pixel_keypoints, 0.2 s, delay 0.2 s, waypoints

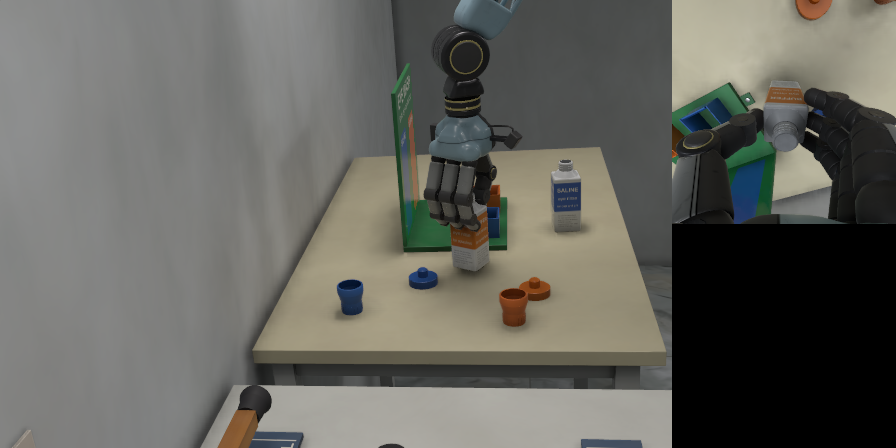R 232 -24 1519, 11 92 37, -63 35 -69, 42, tips 0 -32 174, 30 31 178, 0 33 178, -30 32 178. Base. Camera 1465, -10 -93 -36

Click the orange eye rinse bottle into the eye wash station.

R629322520643414512623426525t500531488i500482495m500479494r500482495 B500500500
